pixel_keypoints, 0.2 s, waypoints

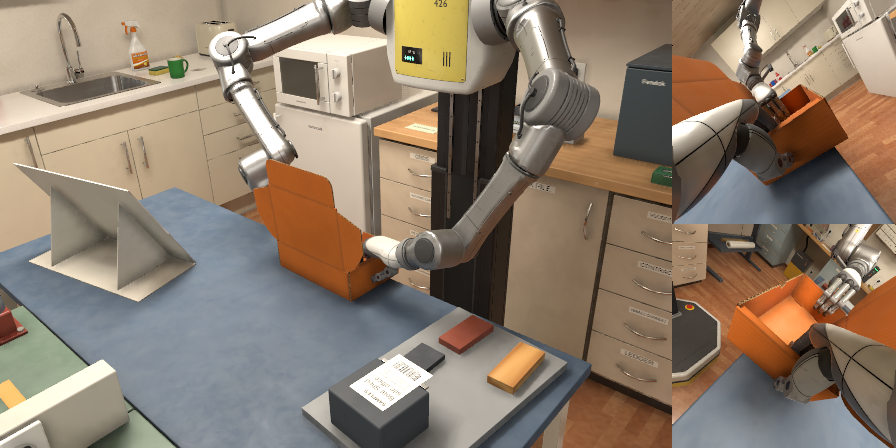R -97 70 1506, 0 88 48, 80 29 -53, 3, tips 17 41 133, 24 61 133, 7 59 135, -11 57 131. L 81 115 1345, -26 69 68, 67 64 -39, 6, tips 17 -42 132, 24 -64 134, 7 -65 134, -11 -67 131. Base. Camera 1592, -6 -89 -45

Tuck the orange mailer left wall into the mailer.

R453477496453539496458541498t504530486i498487495m499490495r500497499 L545520497533577497526569496t500474489i498516494m499507498r500507497 B500500500
